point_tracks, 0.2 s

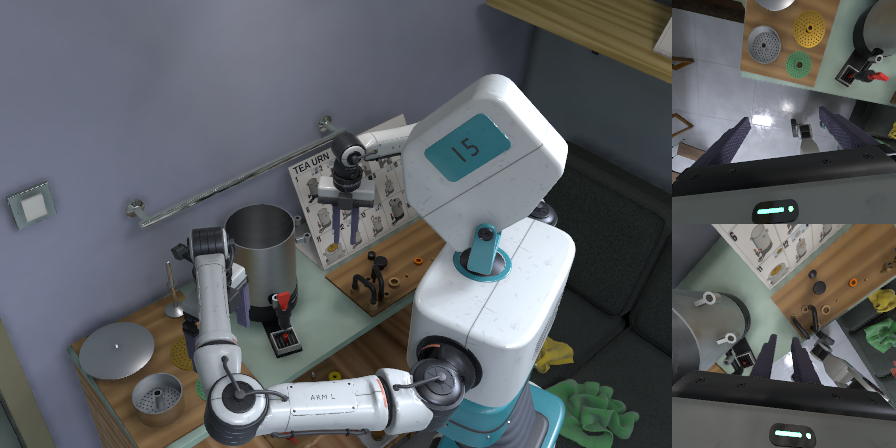R 22 33 1755, -2 76 65, 99 8 -7, 28. L -221 232 1402, -1 76 65, 51 -56 66, 128. Base. Camera 1384, 1 -76 -65
0: (345.3, 198.0, 1.677)
1: (334.2, 235.7, 1.757)
2: (353.7, 237.3, 1.753)
10: (215.4, 300.0, 1.323)
11: (243.6, 317.9, 1.451)
12: (197.1, 368.8, 1.353)
base: (0.000, 0.000, 0.000)

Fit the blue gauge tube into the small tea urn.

0: (362.7, 189.0, 1.710)
1: (351.5, 228.0, 1.786)
2: (370.4, 226.2, 1.791)
10: (215.4, 300.0, 1.323)
11: (243.6, 318.0, 1.451)
12: (197.1, 368.8, 1.353)
